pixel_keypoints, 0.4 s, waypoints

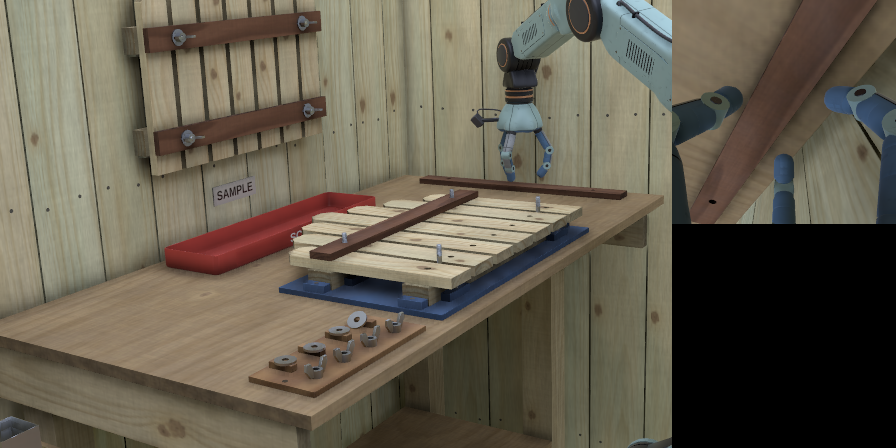R 398 -113 2154, 6 97 23, 58 -22 78, 69, tips 0 -43 146, 37 21 147, -37 21 147. Base. Camera 467, -6 -97 -24

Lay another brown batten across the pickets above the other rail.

R681355503673443502691431504i500500500m501500500 B500500500
